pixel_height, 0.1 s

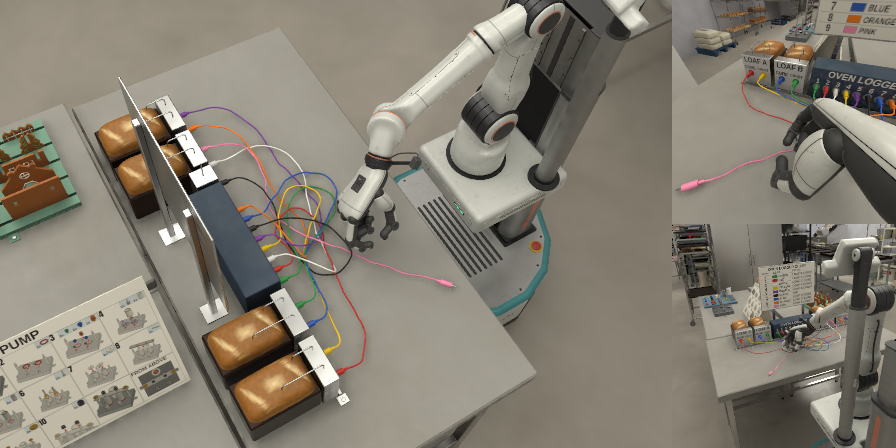R 160 1525 844, 35 85 -38, -83 9 -56, 9, tips 24 45 155, 25 89 157, 9 61 105, -14 57 94, -30 55 84. Base. Camera 1583, 3 86 51, 100 -4 0

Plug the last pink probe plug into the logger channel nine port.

R388246058499483503499t500499500i500500500m500500500r500500499l500500500 B500500500
